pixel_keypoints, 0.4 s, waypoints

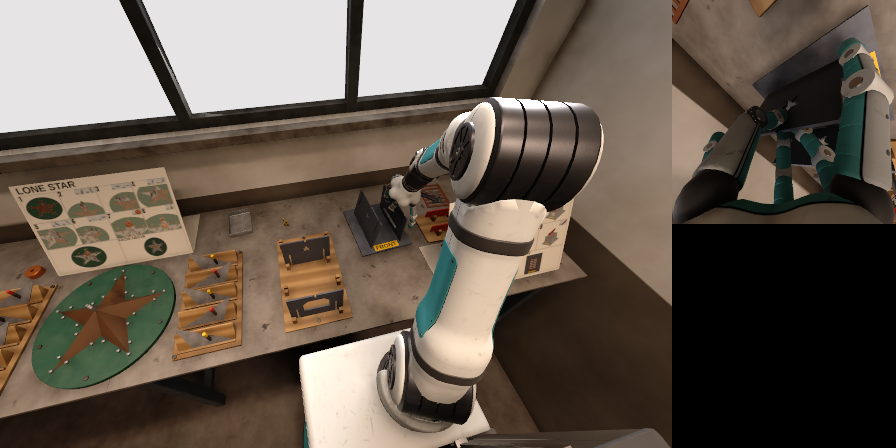R 204 -71 880, -11 31 94, -96 23 -19, 0, tips 0 -7 146, 89 -29 145, 5 7 147, -6 7 147, -89 -29 145. Base. Camera 750, 0 -65 -76

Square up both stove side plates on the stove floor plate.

R570445497562466499553469497t500499500i500500500m500501500r500501500l500500500 B500500500
